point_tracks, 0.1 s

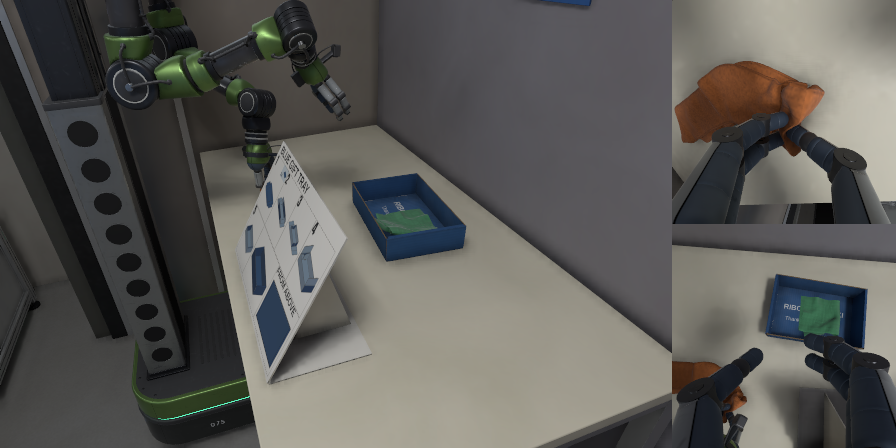R 0 -277 1059, 50 64 58, 45 39 -81, 42, tips 0 -30 145, 12 29 147, -12 29 146. L -191 -117 1253, 13 61 78, -26 78 -57, 0, tips 0 10 145, 12 -4 146, -12 -4 146. Base. Camera 625, -4 -85 -53
0: (308.4, 66.7, 0.989)
1: (329.5, 106.4, 1.084)
2: (341.0, 110.9, 1.034)
3: (0.000, -0.030, 0.145)
4: (0.012, 0.029, 0.147)
5: (-0.012, 0.029, 0.146)
10: (257.0, 151.3, 1.159)
11: (267.1, 184.8, 1.247)
12: (269.6, 179.7, 1.258)
13: (0.000, 0.010, 0.145)
14: (0.012, -0.004, 0.146)
15: (-0.012, -0.004, 0.146)
base: (0.000, 0.000, 0.000)

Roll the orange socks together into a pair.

0: (308.3, 66.7, 0.989)
1: (329.4, 106.3, 1.084)
2: (340.9, 110.9, 1.034)
3: (0.000, -0.031, 0.146)
5: (-0.012, 0.030, 0.147)
10: (256.2, 151.0, 1.159)
11: (266.4, 184.8, 1.246)
12: (268.9, 179.8, 1.258)
13: (0.000, -0.004, 0.138)
14: (0.012, 0.006, 0.141)
15: (-0.012, 0.006, 0.141)
